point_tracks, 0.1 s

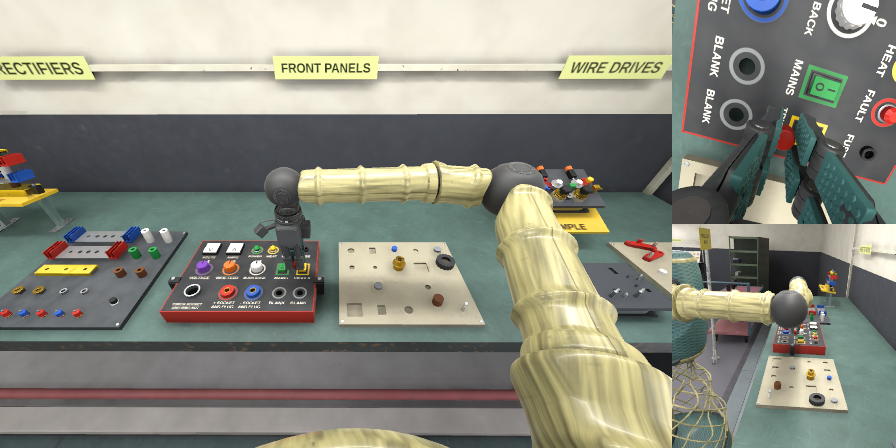R -112 101 718, 1 79 62, 0 -62 79, 14. Base. Head -12 38. Camera 1439, 0 -79 -61
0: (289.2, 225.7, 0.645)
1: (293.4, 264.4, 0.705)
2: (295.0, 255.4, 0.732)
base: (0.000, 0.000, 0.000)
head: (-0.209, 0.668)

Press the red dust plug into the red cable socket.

0: (268.8, 227.8, 0.631)
1: (275.1, 265.1, 0.697)
2: (276.4, 259.7, 0.712)
head: (-0.208, 0.668)
